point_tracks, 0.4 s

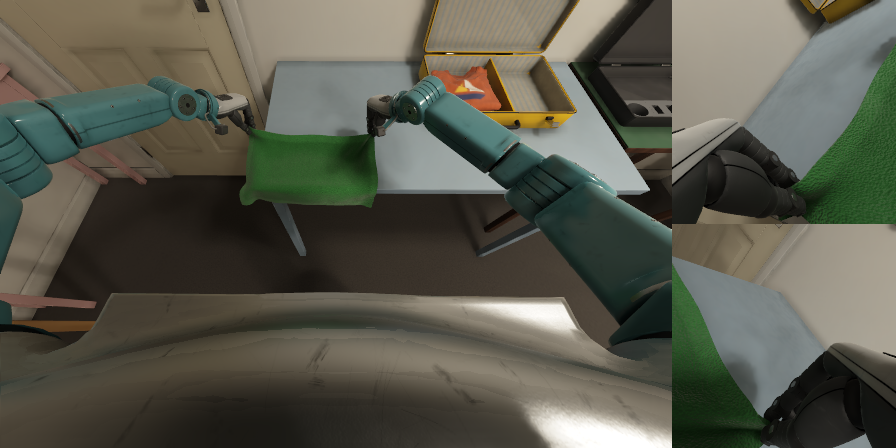R 107 -278 661, -5 29 96, -41 -88 24, 0, tips 15 36 126, 21 50 126, 5 45 124. L -257 -283 663, 6 29 96, -42 87 -24, 0, tips 16 -40 126, 23 -53 127, 4 -48 126. Base. Head 1 66. Camera 553, 0 -41 -91
0: (381.8, 94.8, 0.546)
1: (372.9, 131.3, 0.659)
2: (369.9, 126.0, 0.664)
3: (0.015, 0.036, 0.126)
4: (0.021, 0.050, 0.126)
5: (0.005, 0.045, 0.124)
10: (226.7, 93.3, 0.548)
11: (246.2, 130.1, 0.660)
12: (249.7, 124.9, 0.665)
13: (0.016, -0.040, 0.126)
14: (0.023, -0.053, 0.127)
15: (0.004, -0.048, 0.126)
base: (0.000, 0.000, 0.000)
head: (0.009, 1.153)

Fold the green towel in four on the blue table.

0: (382.0, 93.9, 0.548)
1: (372.7, 130.2, 0.661)
2: (369.7, 124.9, 0.665)
3: (0.017, 0.054, 0.119)
4: (0.020, 0.038, 0.121)
5: (0.005, 0.044, 0.123)
10: (226.6, 92.8, 0.549)
11: (246.4, 129.2, 0.662)
12: (249.8, 123.9, 0.666)
13: (0.016, -0.060, 0.119)
14: (0.020, -0.040, 0.121)
15: (0.005, -0.043, 0.123)
